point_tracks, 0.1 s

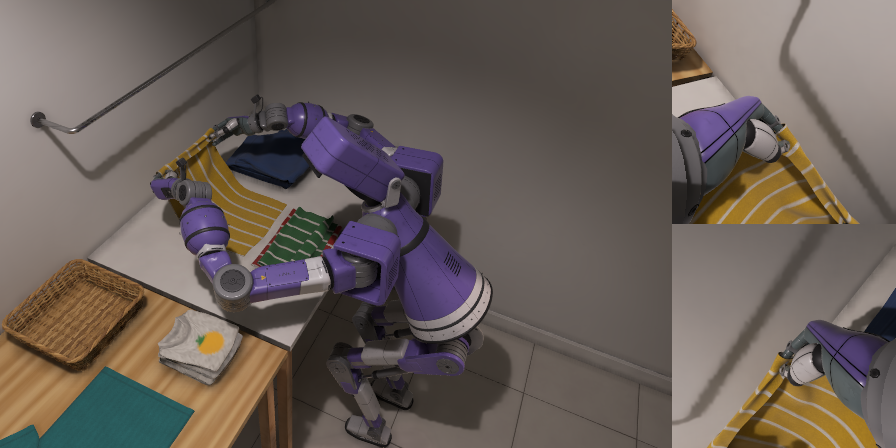R -400 -282 1720, -81 52 -27, -47 -31 82, 0, tips 14 51 120, 22 55 126, 4 55 125, -13 49 122. L -491 -152 1569, -10 -50 86, 93 -35 -9, 0, tips 16 -50 120, 21 -59 126, 4 -55 123, -13 -52 122. Base. Camera 2032, 5 -72 -69
0: (242.5, 117.7, 1.752)
1: (211.5, 135.8, 1.712)
2: (209.7, 134.7, 1.728)
3: (0.014, 0.051, 0.120)
4: (0.022, 0.055, 0.126)
5: (0.004, 0.055, 0.125)
6: (-0.013, 0.049, 0.122)
10: (160.4, 189.4, 1.466)
11: (170.9, 170.2, 1.568)
12: (164.8, 172.6, 1.570)
13: (0.016, -0.050, 0.120)
14: (0.021, -0.059, 0.126)
15: (0.004, -0.055, 0.123)
16: (-0.013, -0.052, 0.122)
base: (0.000, 0.000, 0.000)

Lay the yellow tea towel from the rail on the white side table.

0: (238.0, 119.0, 1.763)
1: (206.9, 137.0, 1.724)
2: (205.3, 135.8, 1.741)
3: (0.019, 0.073, 0.107)
4: (0.019, 0.033, 0.115)
5: (0.005, 0.046, 0.120)
10: (156.2, 190.4, 1.479)
11: (166.3, 171.5, 1.582)
12: (160.2, 174.0, 1.583)
13: (0.020, -0.072, 0.107)
14: (0.020, -0.036, 0.115)
15: (0.004, -0.048, 0.120)
16: (-0.013, -0.053, 0.122)
